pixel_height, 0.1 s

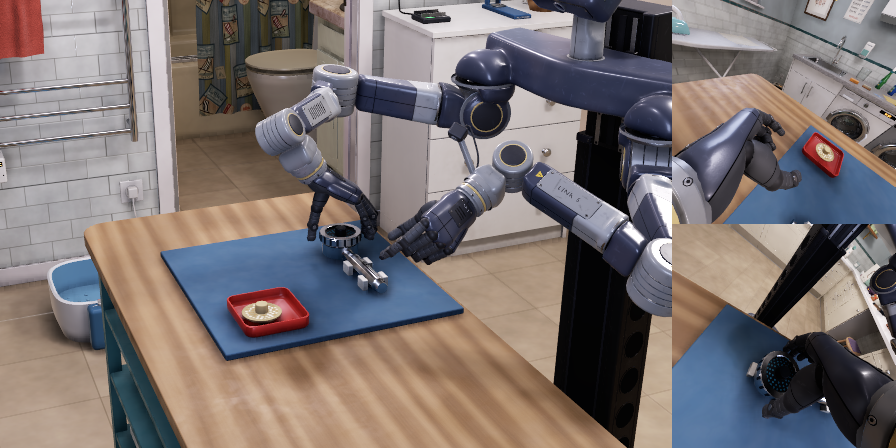R 10 759 1764, -1 100 0, 97 1 25, 89, tips 15 -5 124, 21 99 125, 4 99 126, -13 99 122, -28 98 106. L 92 669 1506, -80 57 16, 20 1 98, 41, tips 15 -8 124, 16 -86 125, 7 -44 74, -10 -40 66, -21 -39 60. Base. Camera 817, 0 39 92, 100 -1 0

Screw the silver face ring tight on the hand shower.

R339231058500467500499t500500500i500500500r500500500l500501500 L391243148500500500499t500499500i500500500m500500500r500500500l499500500 B500500500
